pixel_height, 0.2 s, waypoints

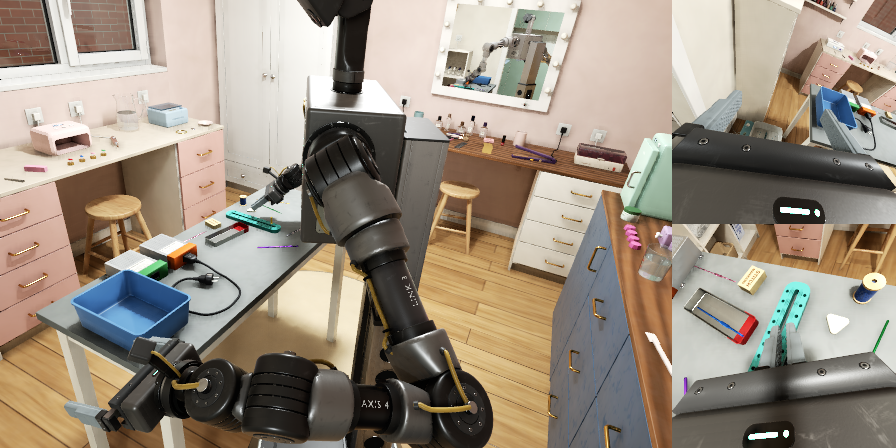R -261 747 1522, -74 67 -6, -8 0 100, 9. L -279 497 434, -87 31 38, 37 -9 93, 110. Base. Camera 811, 4 46 88, 100 -8 0

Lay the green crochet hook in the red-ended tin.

R258202064501521501501 L111374314500500500500 B500500500
